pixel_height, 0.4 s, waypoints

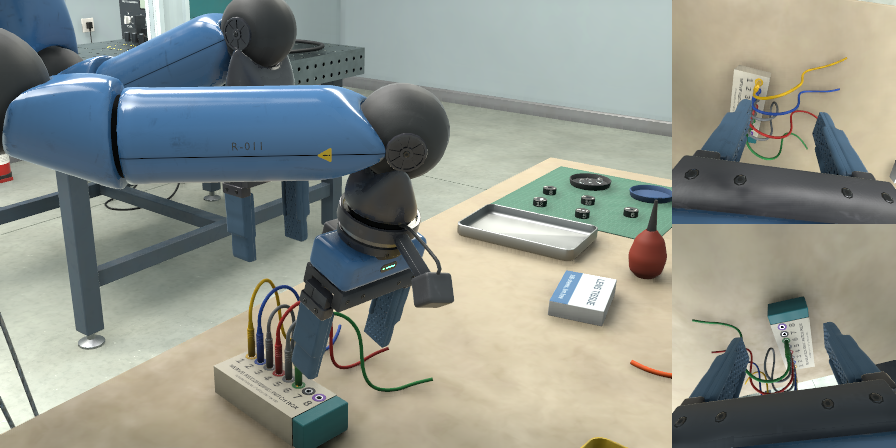R 9 365 645, -19 96 20, -75 -1 -66, 80. L -70 320 797, 3 100 -1, 68 -2 73, 66. Base. Camera 482, 0 36 93, 100 0 0

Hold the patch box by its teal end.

R335369086501497499500 L269261156500507503497 B500500500
